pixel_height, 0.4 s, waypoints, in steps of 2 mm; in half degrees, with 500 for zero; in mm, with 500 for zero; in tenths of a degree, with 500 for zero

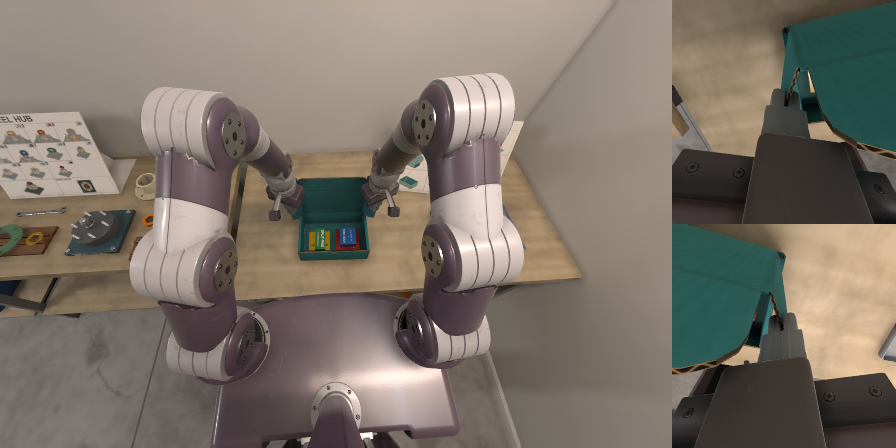R 118 640 438, -2 99 13, 89 -4 45, 2. L -137 642 429, 1 99 12, 94 3 -35, 2. Base. Camera 1680, 0 86 50, 100 0 0

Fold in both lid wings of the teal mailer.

R366208518498561508498 L298210518497439492498 B500500500
